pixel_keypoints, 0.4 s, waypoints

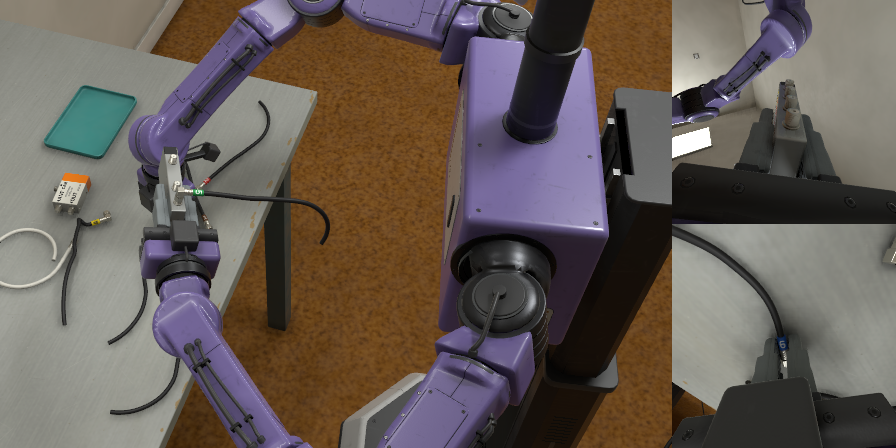R -284 0 1574, -4 63 78, -73 -55 41, 12. L -222 -36 1225, -20 -76 61, -93 -3 -35, 24. Camera 2049, 4 -63 -78

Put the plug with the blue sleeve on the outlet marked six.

R329417488340492490332482487 L346564500330458503345459496
